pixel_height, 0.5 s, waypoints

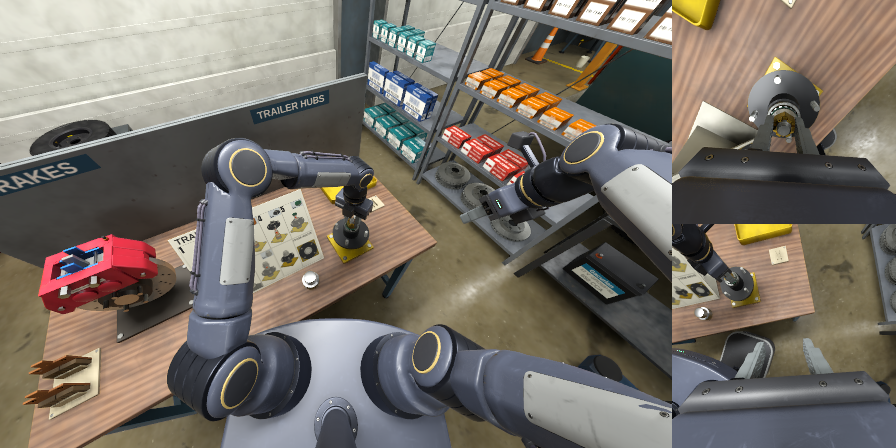R 316 395 305, -14 93 33, 93 0 38, 54. L 55 633 454, 0 100 0, 84 0 -54, 29. Base. Head 0 55. Camera 778, 0 82 57, 100 0 0

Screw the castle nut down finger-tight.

R477212384500500500500 L351220146500518500497 B500500500
